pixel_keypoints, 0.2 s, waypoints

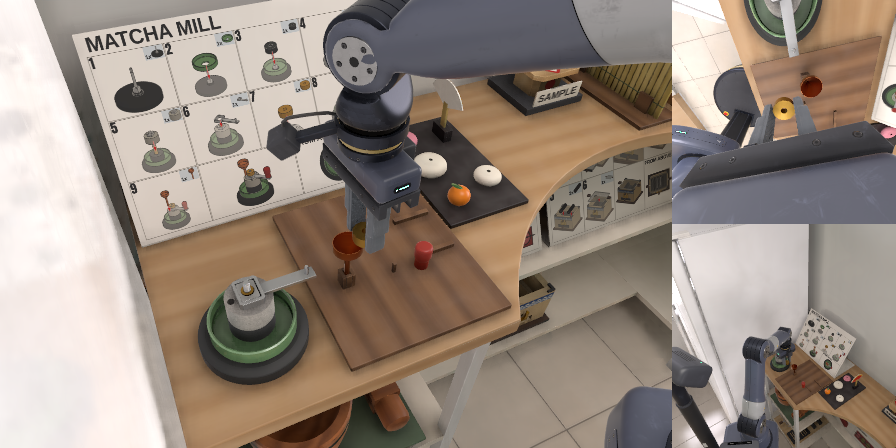R 33 7 602, 0 70 71, -49 -62 61, 29. Camera 596, 1 -70 -71

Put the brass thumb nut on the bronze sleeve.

R468379469485523485458500461
